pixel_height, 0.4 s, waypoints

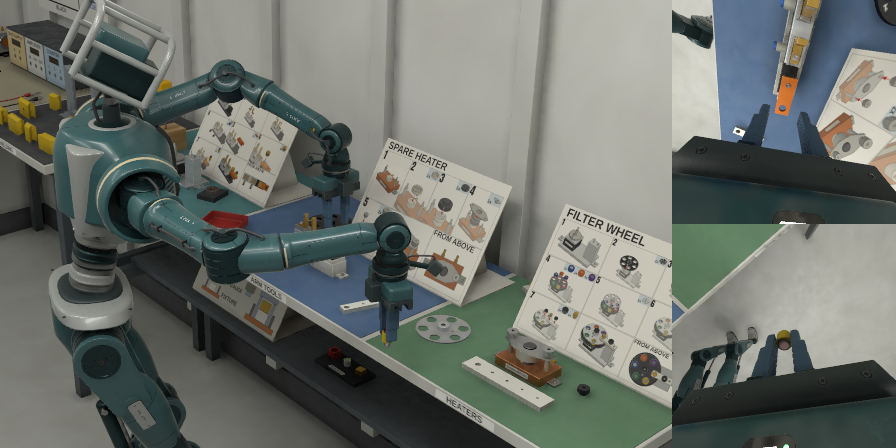R 111 1020 1737, 0 100 0, 34 0 -94, 20. L 13 1049 2308, 2 100 -2, 77 0 64, 40. Base. Camera 1193, 0 42 91, 100 -1 0

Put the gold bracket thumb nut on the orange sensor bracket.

R387330173500500500481 L293190176501500500498 B500500500
